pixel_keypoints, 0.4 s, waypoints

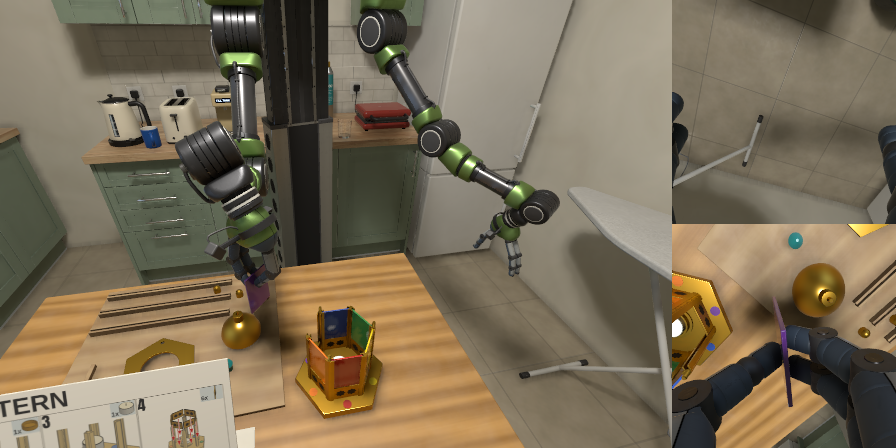R -148 99 584, -10 81 58, -87 -35 34, 0, tips 0 -8 144, 12 7 146, -12 7 146. L 514 107 1031, -1 84 54, -45 -49 75, 126, tips 0 75 145, 12 -74 147, -12 -74 147. Base. Camera 1484, 1 -84 -54

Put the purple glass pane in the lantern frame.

R475519442478604448468598445t500512494i500488495m500488495 L668502500 B500500500
